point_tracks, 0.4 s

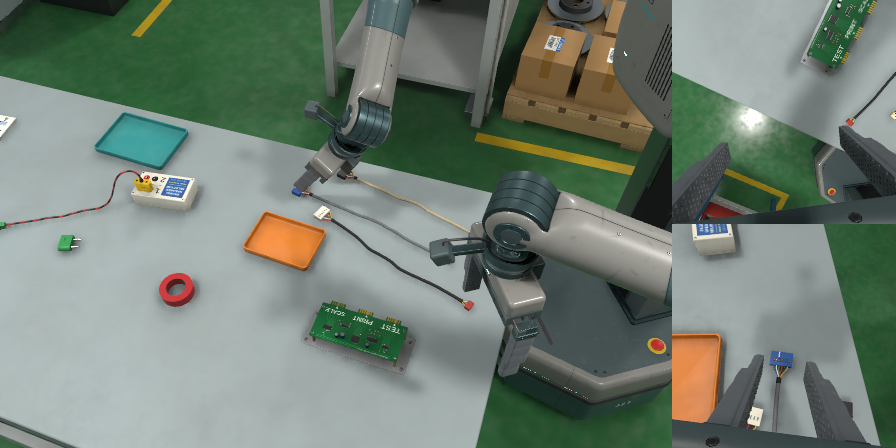R -55 -99 1334, -41 28 87, 55 -68 49, 48. L 218 142 928, 5 61 79, -23 -77 60, 128. Camera 1056, -5 -61 -79
0: (332.0, 152.5, 1.230)
1: (298.4, 185.5, 1.317)
2: (317.3, 164.0, 1.350)
10: (501.0, 277.5, 0.833)
11: (469.7, 280.5, 0.972)
12: (508.8, 370.0, 0.883)

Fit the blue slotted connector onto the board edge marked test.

0: (329.6, 154.6, 1.239)
1: (296.4, 187.3, 1.327)
2: (315.2, 165.9, 1.359)
10: (501.0, 277.4, 0.833)
11: (469.6, 280.5, 0.972)
12: (508.8, 370.0, 0.883)
